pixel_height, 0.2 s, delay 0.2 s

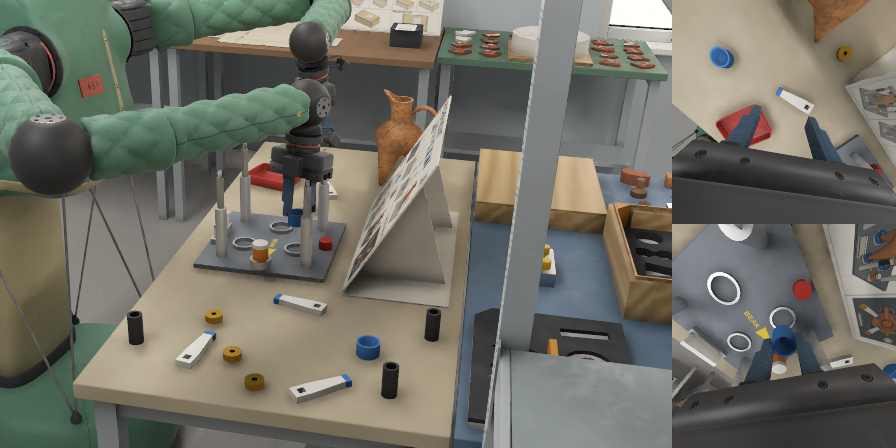R -51 656 1467, -7 99 -13, 89 0 -46, 31. L -13 615 1823, 14 99 7, 46 -1 -89, 62. Camera 752, 1 42 91, 100 -3 0

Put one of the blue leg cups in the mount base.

R296226064500500500498 L318136091495479510500
